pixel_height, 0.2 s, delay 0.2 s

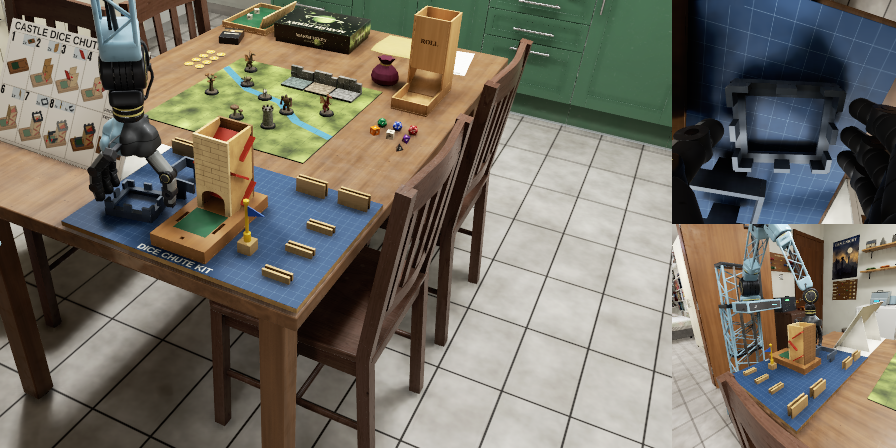R -386 801 1255, -2 100 0, -97 -2 25, 118, tips 0 -73 176, 30 71 178, 0 69 178, -30 71 178. Base. Camera 855, 3 57 82, 100 -5 0

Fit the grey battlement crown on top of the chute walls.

R137196040500500500487t500504500i500494500m500491500r500492500 B500500500
